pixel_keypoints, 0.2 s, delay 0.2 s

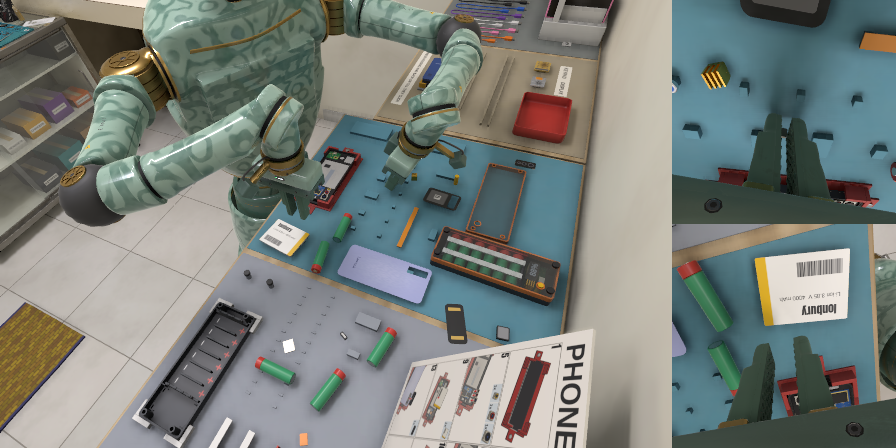R -71 -26 726, 9 62 78, -89 -30 34, 17. L 120 -89 817, -20 46 86, -55 67 -49, 6. Base. Camera 610, -9 -63 -77

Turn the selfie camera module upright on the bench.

R449407500 L581389500551444500559429503 B500500500
